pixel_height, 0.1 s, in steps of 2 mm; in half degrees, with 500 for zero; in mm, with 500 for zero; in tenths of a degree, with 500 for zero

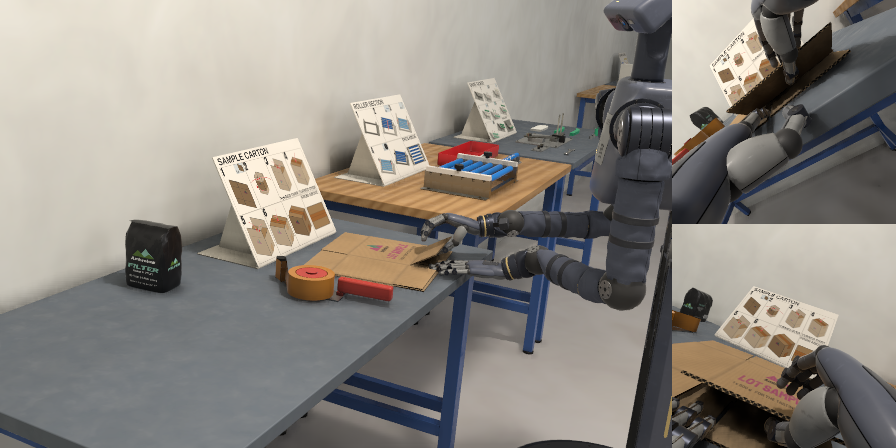R 302 621 2082, -69 71 -15, -72 -64 26, 36, tips 15 21 124, 21 72 125, 4 72 125, -12 73 122, -27 74 109. L 380 719 1973, -41 90 15, 85 44 -30, 55, tips 70 -79 65, 27 -144 96, 4 -155 101, -18 -146 96, -38 -123 85. Base. Camera 1446, 2 27 96, 100 -7 0

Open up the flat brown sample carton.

R429243412500500500493t500504500i500495500m500495500r500495500l500495500 L462294363500500500498t500500499i499504504m500498497r500501501
